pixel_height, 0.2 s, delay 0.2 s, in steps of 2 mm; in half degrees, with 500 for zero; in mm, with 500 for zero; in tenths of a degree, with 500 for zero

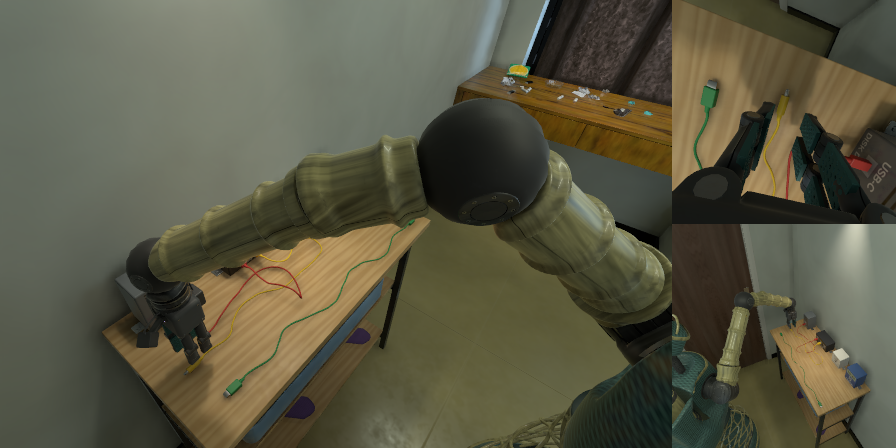R -260 647 374, 0 100 0, -83 0 56, 33. Base. Camera 1511, 3 65 76, 100 -5 0

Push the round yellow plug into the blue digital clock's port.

R194350422500500500492 B500500500
